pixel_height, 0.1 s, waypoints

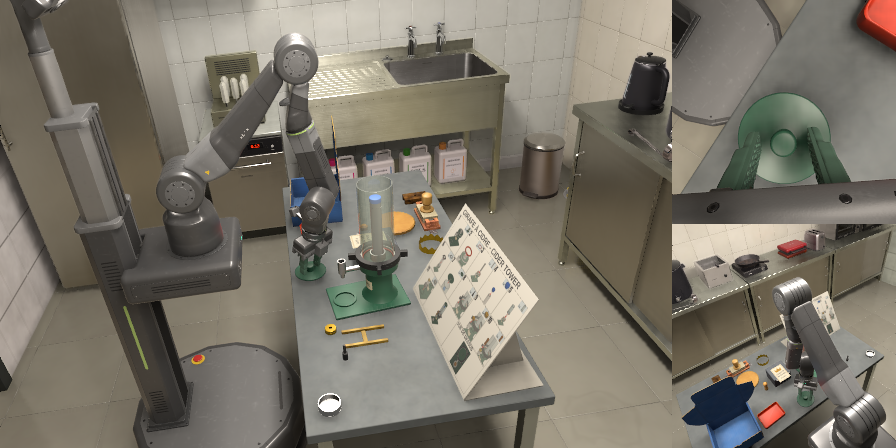R -151 924 1296, -19 97 18, 69 0 72, 43. Base. Camera 952, -4 52 85, 100 8 0

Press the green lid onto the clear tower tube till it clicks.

R309265027500499500460 B500501500
